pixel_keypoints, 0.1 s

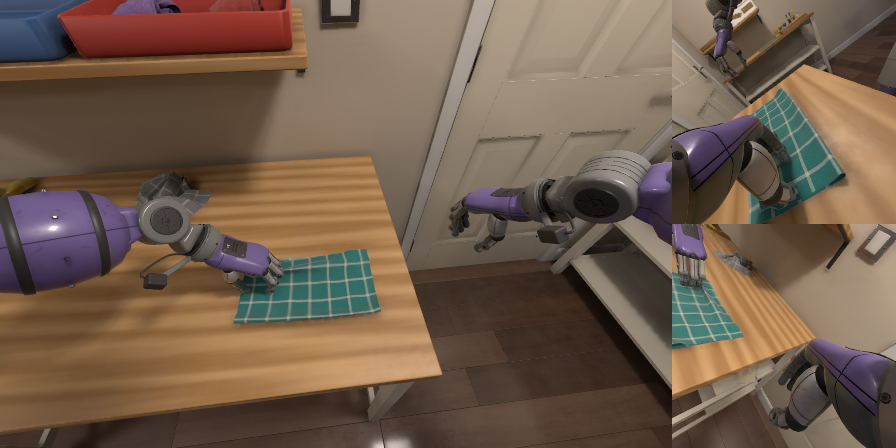R 256 26 533, 0 66 75, -59 -61 53, 34, tips 15 23 124, 21 71 125, 4 72 125, -12 71 121. L -158 129 557, 1 66 75, -100 8 -6, 30, tips 15 -24 124, 21 -69 126, 4 -70 125, -12 -70 122. Base. Head -6 49. Camera 1320, 0 -66 -75

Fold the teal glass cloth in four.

R657449501643534498618505504t500500500i500500500m500500500r500500501 L405544504411596504433593503t500496500i500505500m500505500r500505500 B500500500 E500499
